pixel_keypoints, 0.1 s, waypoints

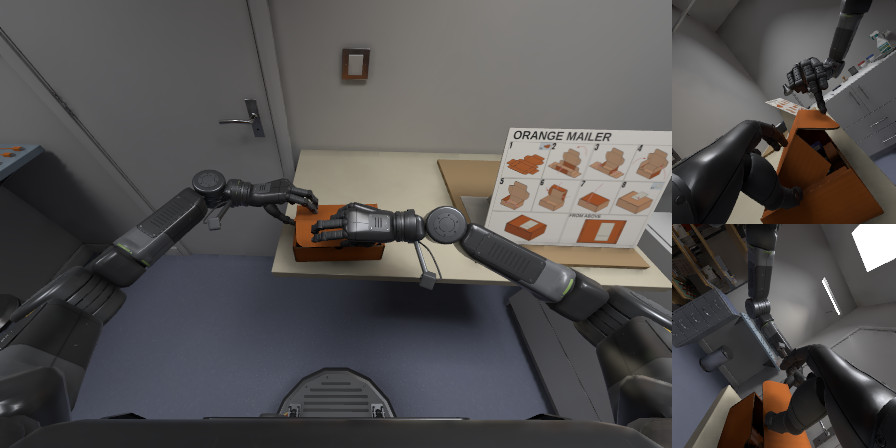R -9 33 515, -66 22 72, -75 -26 -60, 64, tips 15 7 124, 23 87 126, 6 87 125, -10 40 66, -21 39 59. L -86 -23 617, 64 47 60, -77 44 47, 63, tips 15 -8 124, 23 -85 125, 6 -87 125, -10 -40 66, -21 -39 60. Base. Camera 1446, 0 -64 -77

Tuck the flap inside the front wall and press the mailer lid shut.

R536500530510525528478511523t500500500i500500500m500500500r500500500l500500499 L429451506455499509479476502t501507500i500503500m500500500r500501500l500500500 B500501500
